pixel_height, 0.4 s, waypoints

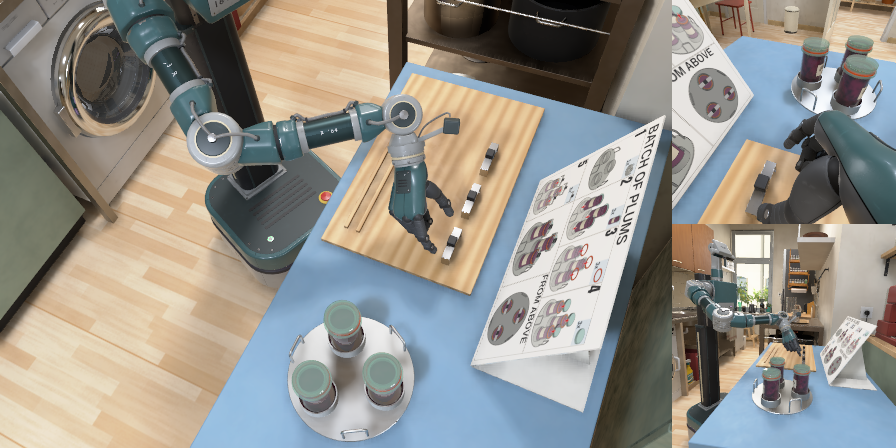R 92 971 566, 49 84 -23, -43 1 -90, 46, tips 15 4 125, 15 88 125, 7 43 74, -10 40 66, -21 39 60. Camera 1052, -9 85 52, 99 10 0

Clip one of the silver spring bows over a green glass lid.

R447235056500500500477t500517500i500486500m500500500r500500500l500500500
